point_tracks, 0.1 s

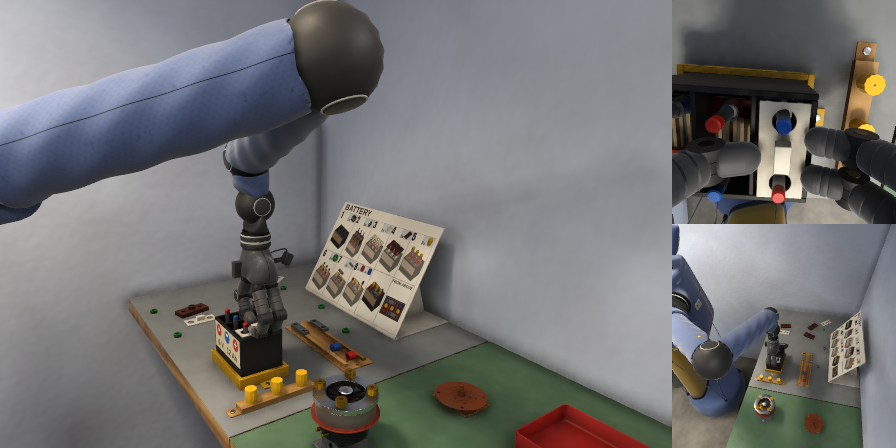R -163 218 1036, -2 98 22, 57 19 -80, 29, tips 0 -28 158, 15 24 160, -15 24 160. Base. Camera 558, 1 -97 -23
0: (255.2, 273.1, 1.010)
1: (250.9, 324.4, 1.055)
2: (261.5, 333.0, 1.016)
3: (0.000, -0.028, 0.158)
4: (0.015, 0.024, 0.160)
5: (-0.015, 0.024, 0.160)
base: (0.000, 0.000, 0.000)

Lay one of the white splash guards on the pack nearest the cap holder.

0: (255.2, 273.5, 1.010)
1: (251.1, 324.9, 1.054)
2: (261.1, 333.0, 1.017)
3: (0.000, -0.027, 0.158)
4: (0.015, 0.023, 0.160)
5: (-0.015, 0.023, 0.160)
